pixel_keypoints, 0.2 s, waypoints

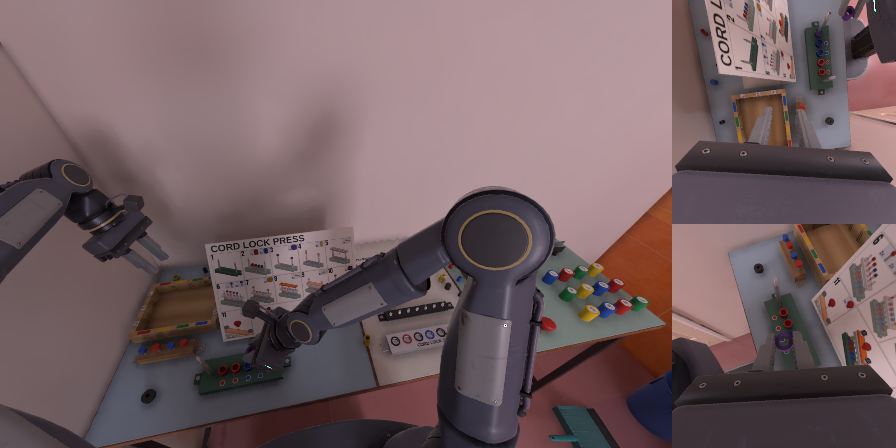R -190 286 546, -67 54 52, 9 -63 77, 22. L -419 90 564, 34 73 60, -3 64 -77, 31. Base. Camera 735, 0 -77 -64

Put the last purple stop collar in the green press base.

R414668499387699515392684484 L275500500
